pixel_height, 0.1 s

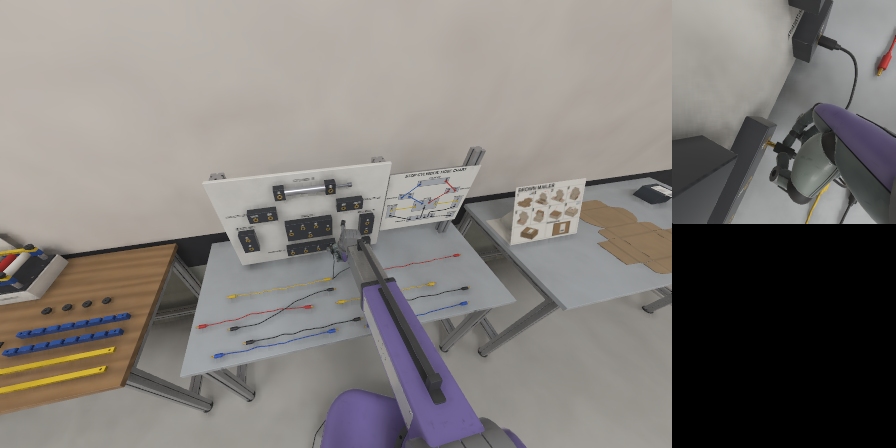R -26 839 668, -77 59 23, 63 74 22, 0, tips 18 36 103, 19 60 104, 7 32 72, -8 29 65, -18 31 58. Base. Camera 920, 0 70 72, 100 0 0

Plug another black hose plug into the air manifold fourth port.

R329251081t500502498i501495498m500500500r500500499l501500501
